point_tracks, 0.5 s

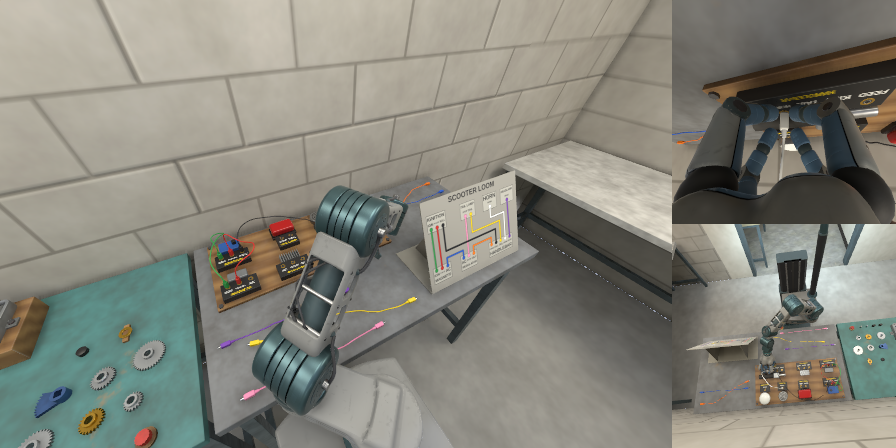R 100 34 920, -10 23 97, -80 -59 5, 31, tips 0 -23 156, 23 0 156, 0 27 158, -26 0 158. Base. Head -28 42. Camera 1555, 0 -74 -67
0: (369.6, 225.0, 0.804)
1: (367.4, 236.2, 0.919)
2: (356.4, 228.1, 0.922)
3: (0.000, -0.023, 0.156)
4: (0.023, 0.000, 0.156)
5: (0.000, 0.027, 0.158)
6: (-0.026, 0.000, 0.158)
base: (0.000, 0.000, 0.000)
head: (-0.483, 0.740)

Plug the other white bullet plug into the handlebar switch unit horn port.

0: (370.2, 222.0, 0.793)
1: (368.7, 234.5, 0.908)
2: (355.8, 225.0, 0.911)
3: (0.000, -0.031, 0.160)
4: (0.032, 0.000, 0.159)
5: (0.000, 0.026, 0.157)
